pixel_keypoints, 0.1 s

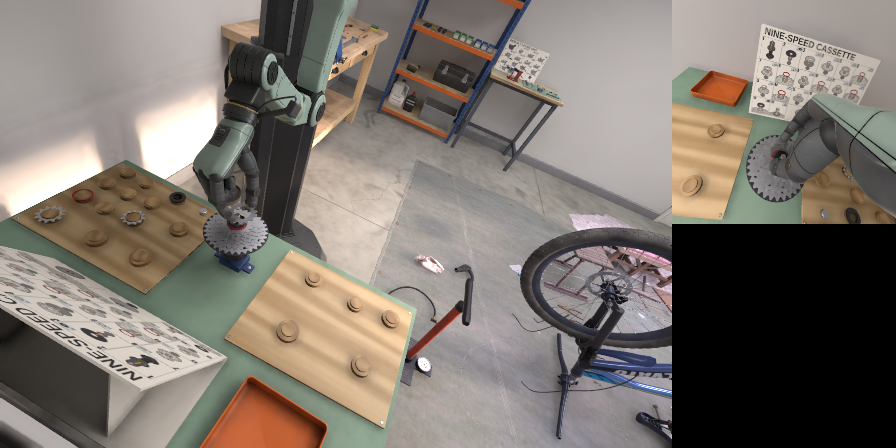R -193 -33 622, 6 78 62, -60 53 -60, 21, tips 20 27 149, 20 82 150, 8 52 85, -13 49 76. Base. Camera 637, 26 -68 -68

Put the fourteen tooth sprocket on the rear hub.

R383398517404474508394483523t500503500i501497499m500500500r500500500 B500500500
